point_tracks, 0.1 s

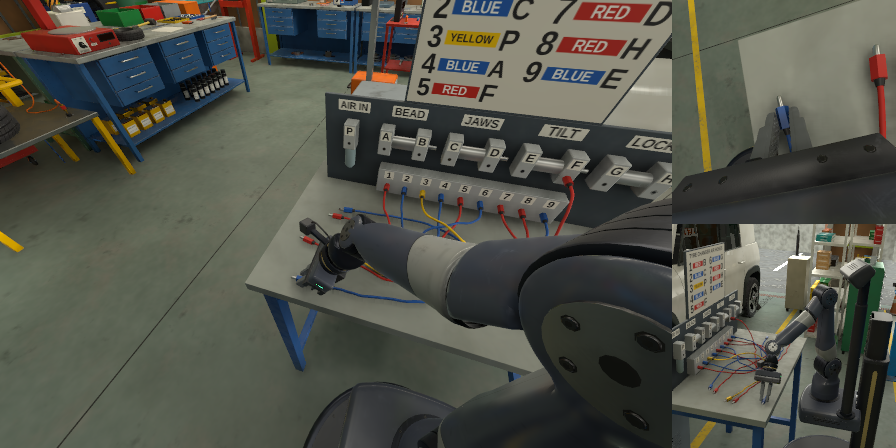R -75 127 588, -55 45 70, 27 -70 66, 16. Base. Camera 531, 0 -69 -73
0: (330.8, 259.1, 0.504)
1: (300.3, 283.5, 0.577)
2: (305.7, 270.7, 0.600)
base: (0.000, 0.000, 0.000)

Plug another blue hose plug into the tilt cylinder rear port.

0: (330.9, 256.9, 0.498)
1: (301.2, 278.9, 0.575)
2: (304.3, 271.7, 0.589)
